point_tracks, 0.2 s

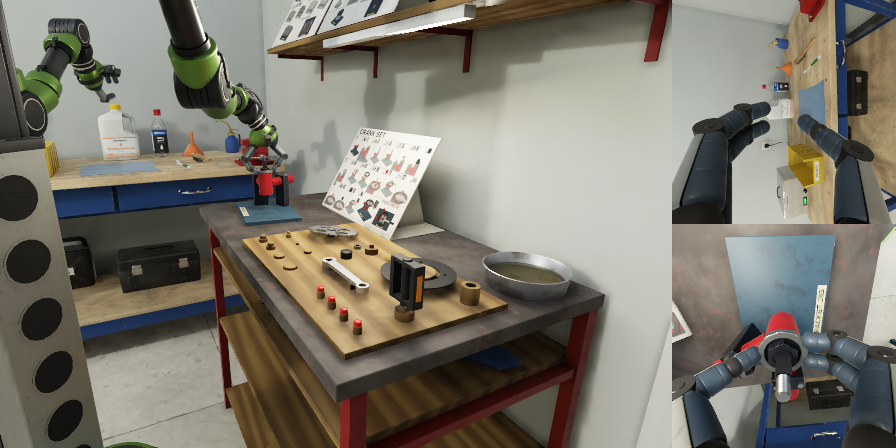R -227 -161 1315, -2 96 29, -91 10 -39, 39, tips 0 -31 129, 12 25 130, -12 26 129. L -724 -440 1332, -4 1 100, 0 100 -1, 30, tips 0 24 145, 12 -23 146, -12 -23 146. Base. Camera 1223, 1 -95 -30
0: (262.5, 134.0, 1.280)
1: (272.7, 172.0, 1.327)
2: (254.6, 172.9, 1.304)
3: (0.000, -0.031, 0.129)
4: (0.012, 0.025, 0.130)
5: (-0.012, 0.026, 0.129)
10: (89.8, 72.8, 1.212)
11: (110.4, 94.2, 1.332)
12: (110.4, 78.9, 1.332)
13: (0.000, 0.024, 0.145)
14: (0.012, -0.023, 0.146)
15: (-0.012, -0.023, 0.146)
base: (0.000, 0.000, 0.000)

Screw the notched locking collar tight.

0: (262.1, 134.3, 1.280)
1: (270.4, 173.0, 1.311)
2: (257.4, 172.4, 1.320)
3: (0.000, -0.020, 0.125)
4: (0.012, 0.018, 0.128)
5: (-0.012, 0.019, 0.128)
10: (89.8, 72.9, 1.213)
11: (110.4, 94.4, 1.332)
12: (110.5, 78.8, 1.333)
